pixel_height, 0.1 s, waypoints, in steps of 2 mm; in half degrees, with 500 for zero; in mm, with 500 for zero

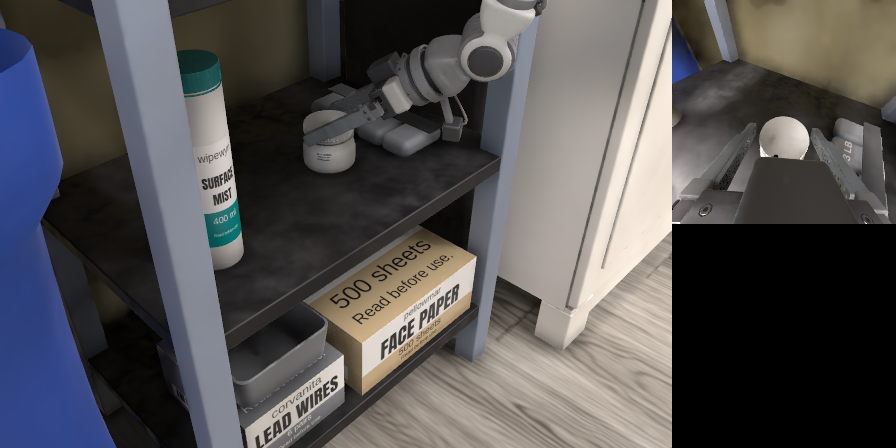R -22 432 813, -78 54 30, 36 0 93, 80. Camera 925, -1 60 80, 100 2 0

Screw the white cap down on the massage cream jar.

R326121246500501500477
